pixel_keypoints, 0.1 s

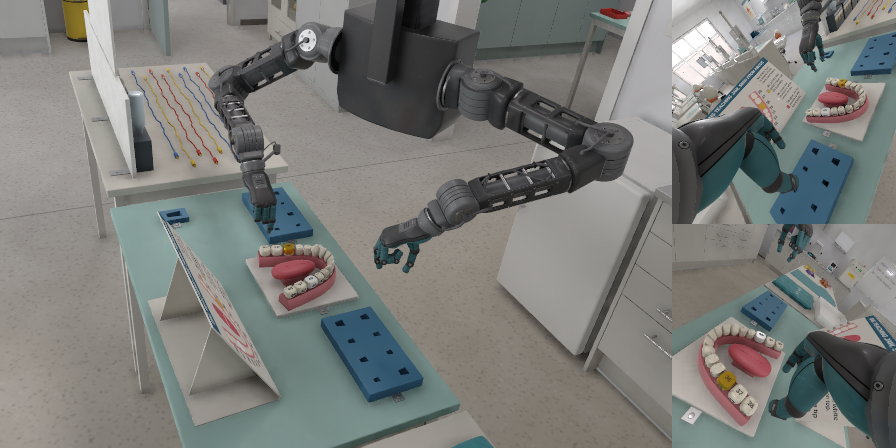R -189 -3 1647, -10 83 55, 42 53 -73, 31, tips 15 15 124, 15 78 126, 6 44 74, -10 40 66. L 128 94 1402, -10 83 55, 99 14 -2, 28, tips 15 -17 125, 15 -77 125, 7 -44 74, -10 -40 66. Base. Camera 1082, 9 -83 -55

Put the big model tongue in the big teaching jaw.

R410415503407468502412480505t500499500i500499500m501500500r499500500 L564495500564563500546558500t500500500i500500500m500500500r500500499
